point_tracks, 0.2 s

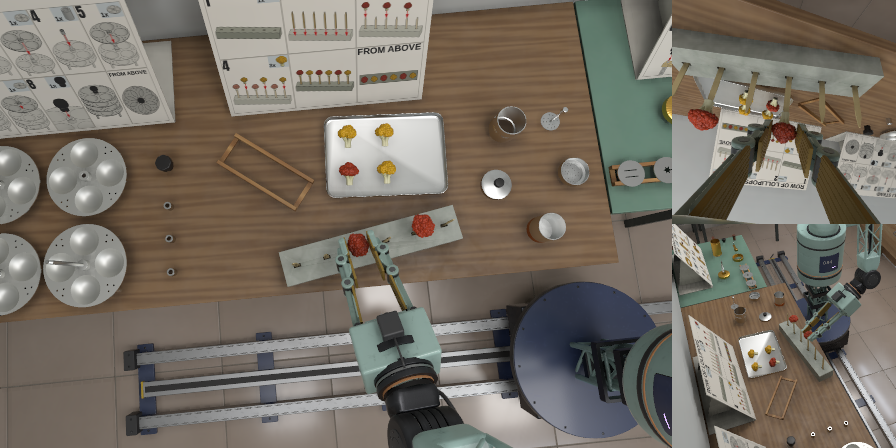R 42 46 834, -23 -72 65, -96 27 -5, 39. Base. Camera 1807, 0 -13 -99
0: (378.2, 304.5, 0.755)
1: (374.4, 244.1, 0.835)
2: (342.8, 253.0, 0.832)
base: (0.000, 0.000, 0.000)

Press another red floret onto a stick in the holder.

0: (378.2, 303.5, 0.756)
1: (373.3, 243.9, 0.836)
2: (343.8, 252.2, 0.833)
